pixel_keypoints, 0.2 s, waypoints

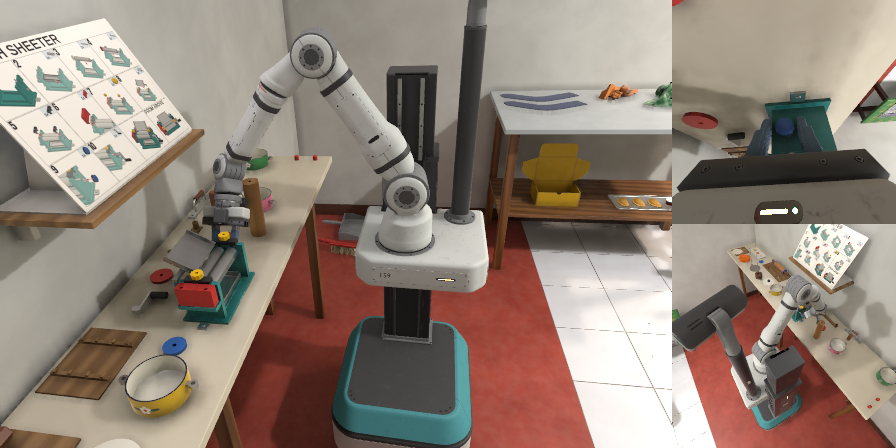R -289 77 1199, -5 100 -8, 98 3 -18, 37. Base. Camera 713, -6 -86 -51

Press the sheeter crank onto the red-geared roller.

R391459505378526506398528506
